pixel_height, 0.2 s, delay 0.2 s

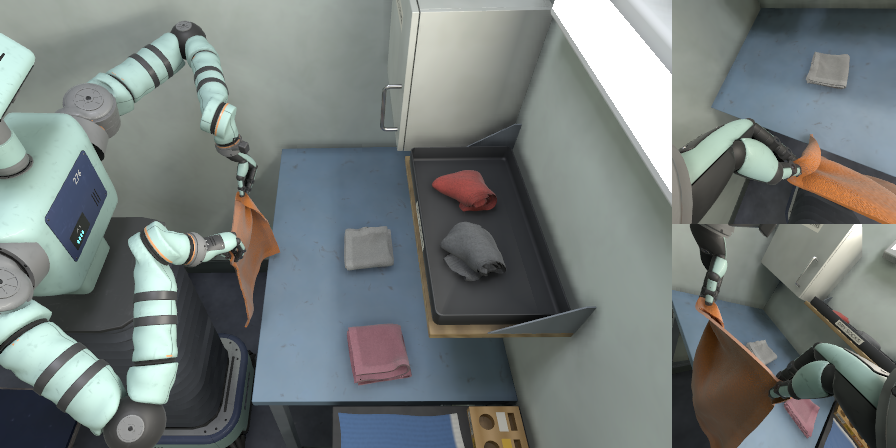R -242 785 560, 5 98 21, 90 -14 42, 0, tips 13 34 106, 18 43 106, 5 43 107. L -250 812 775, -15 80 -58, -44 -58 -69, 0, tips 15 -31 105, 18 -43 106, 3 -41 104. Base. Camera 1072, -2 77 63, 100 2 0

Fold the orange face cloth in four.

R233263276500500500500t503533484i497478489m499487493 L245201236500500500500t501470486i498520490m501506496 B500500500
